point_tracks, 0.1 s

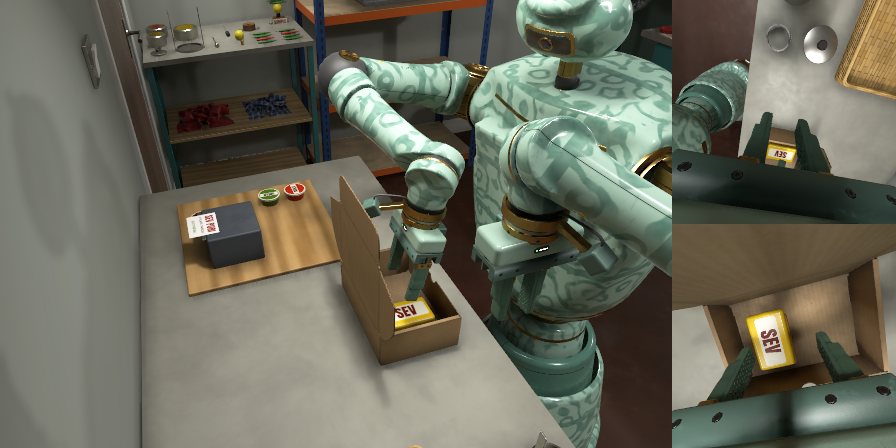R 116 94 920, -17 83 53, -27 -55 79, 73. L 220 101 661, 3 81 59, -95 20 -23, 28. Base. Camera 1575, -4 -81 -58
0: (419.3, 219.2, 0.856)
1: (412.4, 294.9, 0.883)
2: (392.2, 260.8, 0.956)
10: (529.9, 226.1, 0.590)
11: (495.0, 308.5, 0.655)
12: (528.7, 299.4, 0.666)
base: (0.000, 0.000, 0.000)

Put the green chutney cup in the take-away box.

0: (407.7, 190.0, 0.884)
1: (400.0, 264.0, 0.911)
2: (382.6, 232.7, 0.985)
10: (529.6, 225.3, 0.591)
11: (494.8, 307.8, 0.655)
12: (528.4, 298.6, 0.667)
